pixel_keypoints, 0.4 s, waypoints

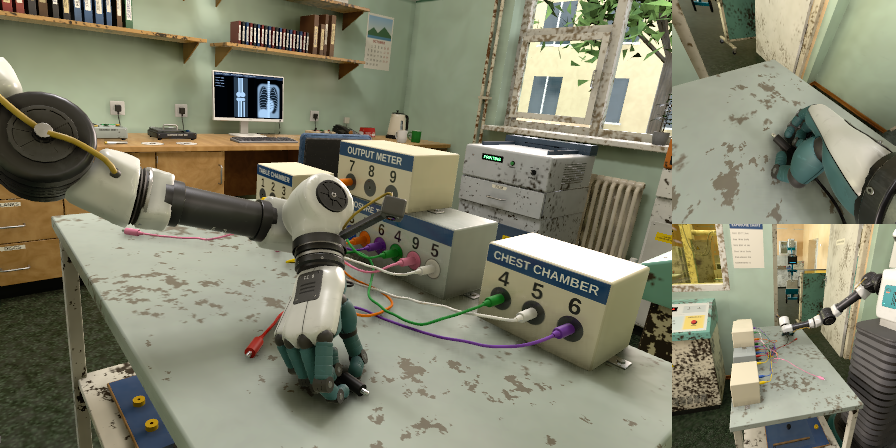R 16 182 504, 33 94 9, -38 23 -90, 13, tips 17 27 107, 18 66 108, 7 44 74, -10 40 66, -21 39 60. Base. Camera 1109, 8 -96 -27

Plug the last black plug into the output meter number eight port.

R476597500517738494508758507t500505500i500495500m500500500r500500500l500500500 B500500500
